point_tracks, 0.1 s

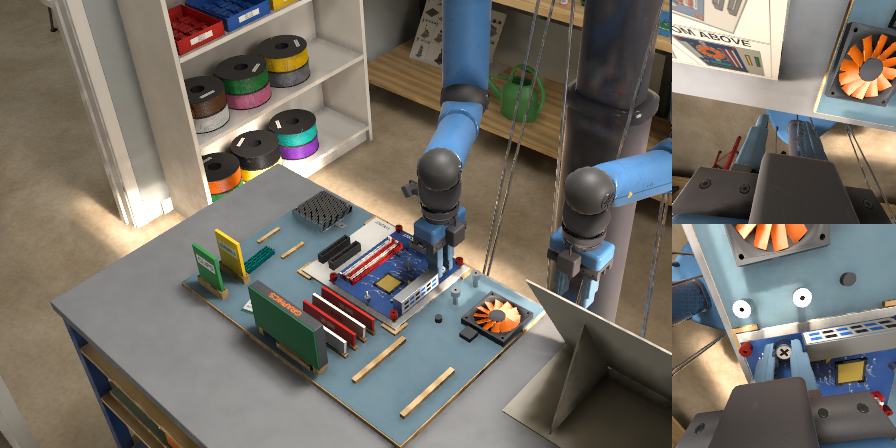R 198 79 1529, 9 78 62, -71 49 -51, 19. L 413 120 1396, 9 77 63, -71 -40 58, 38. Base. Camera 1088, -9 -77 -63
0: (438.9, 215.0, 1.455)
1: (445.8, 259.4, 1.539)
2: (432.7, 269.9, 1.519)
10: (581.0, 239.9, 1.320)
11: (559.2, 285.1, 1.413)
12: (588.6, 300.0, 1.379)
base: (0.000, 0.000, 0.000)

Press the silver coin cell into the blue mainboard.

0: (438.9, 216.9, 1.457)
1: (444.5, 262.1, 1.540)
2: (434.1, 270.5, 1.524)
10: (580.9, 239.9, 1.321)
11: (559.1, 285.1, 1.413)
12: (588.4, 300.0, 1.379)
base: (0.000, 0.000, -0.001)
